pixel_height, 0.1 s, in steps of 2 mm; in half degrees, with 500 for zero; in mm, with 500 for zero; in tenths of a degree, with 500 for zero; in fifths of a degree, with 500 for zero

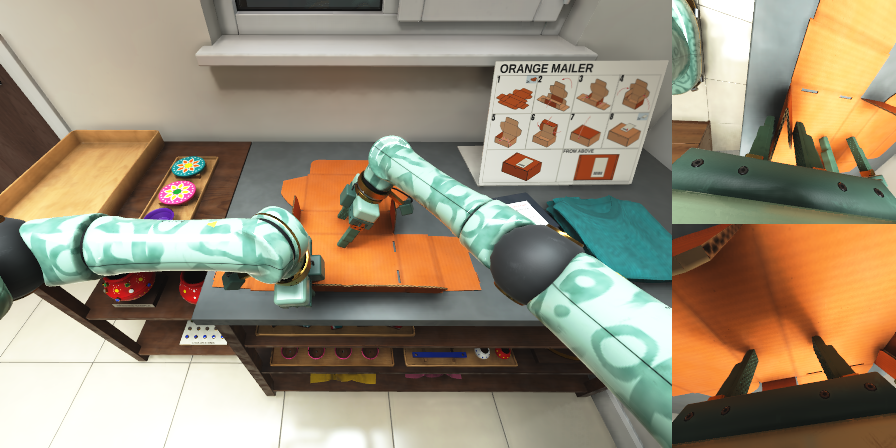R 17 512 448, -41 91 1, -1 0 -100, 75. L -51 477 283, 14 94 30, -3 -30 95, 27. Base. Head 2 48. Camera 1290, 0 74 67, 100 0 0

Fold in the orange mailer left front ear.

R342230385500500500501 L308282406500500500517 B500500500
